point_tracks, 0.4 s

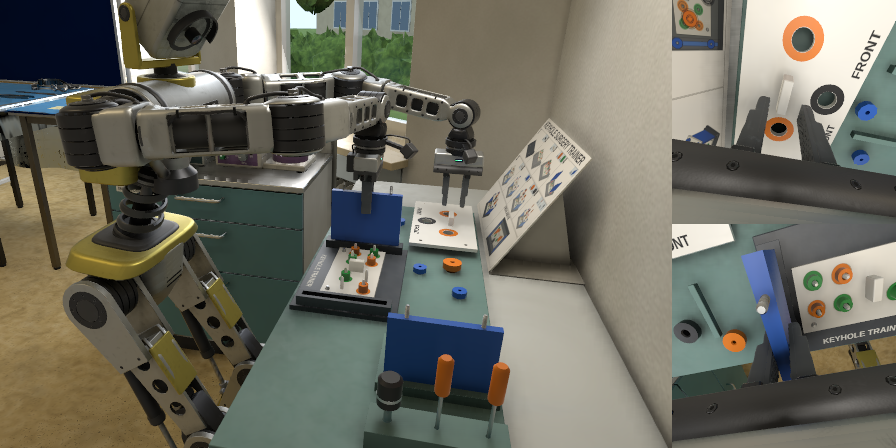R 66 -37 1057, -2 92 38, -20 37 -91, 12. L 285 -56 1198, -2 92 39, -98 -10 17, 30. Base. Camera 496, 2 -92 -39
0: (368.7, 150.5, 1.010)
1: (367.0, 203.0, 1.071)
2: (364.8, 208.1, 1.042)
10: (458.5, 151.2, 1.152)
11: (442.0, 198.8, 1.203)
12: (463.2, 200.6, 1.194)
base: (0.000, 0.000, 0.000)

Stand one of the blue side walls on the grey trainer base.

0: (368.3, 158.7, 1.017)
1: (366.3, 211.3, 1.072)
2: (364.9, 214.6, 1.054)
10: (458.5, 151.2, 1.152)
11: (441.9, 198.7, 1.202)
12: (463.2, 200.6, 1.194)
